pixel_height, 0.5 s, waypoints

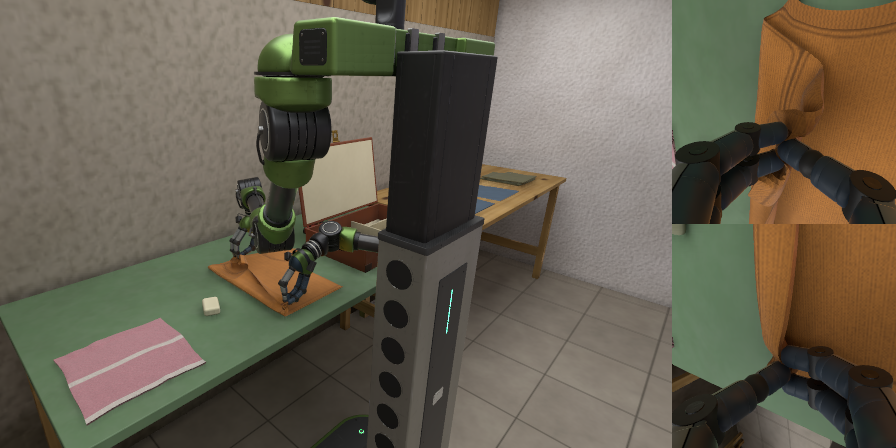R -134 624 1035, -38 83 -41, 56 56 61, 0, tips 0 -4 141, 12 6 144, -12 5 144. L -327 599 1276, -37 84 -39, 58 54 61, 0, tips 0 4 141, 12 -6 144, -12 -6 143. Base. Camera 665, 1 35 94, 100 -2 0

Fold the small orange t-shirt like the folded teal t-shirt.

R289299031492500507500t500520488i500482490m500484491 L246259036496500505500t500479487i500517491m500517491 B501500500
